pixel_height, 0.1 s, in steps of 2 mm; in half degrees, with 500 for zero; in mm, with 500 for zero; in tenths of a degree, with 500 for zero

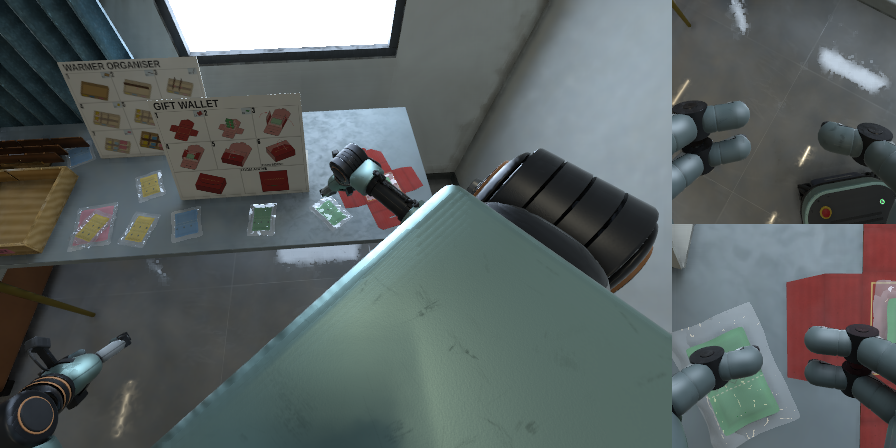R 14 709 533, -7 92 38, 93 -7 36, 24, tips 0 -21 129, 12 20 130, -12 20 130. L -468 614 68, -29 82 49, 86 0 51, 40, tips 0 29 130, 12 -28 131, -12 -28 131. Base. Camera 1548, 0 87 50, 100 0 0

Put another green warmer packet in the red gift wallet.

R322194420494499500497t500502499i500497499m500497499 L100348467500500500501t500500500i500500500m500500500 B500500500
